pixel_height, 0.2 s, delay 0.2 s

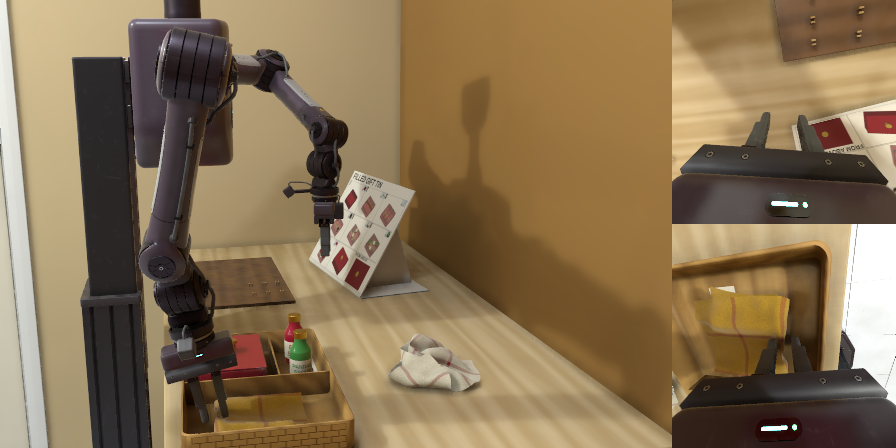R -201 539 1155, 20 98 3, -96 20 -18, 20. L -30 437 1838, 0 100 0, 4 0 100, 39. Base. Camera 573, 0 20 98, 100 1 0

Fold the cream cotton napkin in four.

R214390070498500512514 L325248136500500500500 B500500500
